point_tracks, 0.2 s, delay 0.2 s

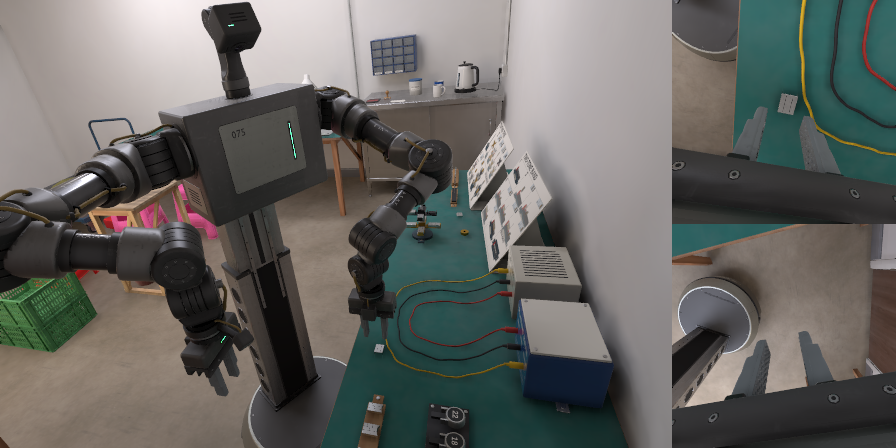R -204 292 721, 14 88 46, -26 48 -83, 33. L 102 279 989, 13 88 46, 94 3 -33, 37. Base. Camera 780, -13 -88 -46
0: (207.9, 331.1, 0.666)
1: (233.2, 367.4, 0.744)
2: (219.1, 390.6, 0.699)
10: (370.5, 294.2, 0.934)
11: (385.5, 332.6, 0.980)
12: (363.9, 329.8, 0.999)
base: (0.000, 0.000, 0.000)

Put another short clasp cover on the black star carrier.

0: (207.7, 331.2, 0.666)
1: (233.1, 367.6, 0.744)
2: (218.9, 390.8, 0.699)
10: (372.6, 300.4, 0.943)
11: (387.5, 338.2, 0.988)
12: (365.9, 335.4, 1.007)
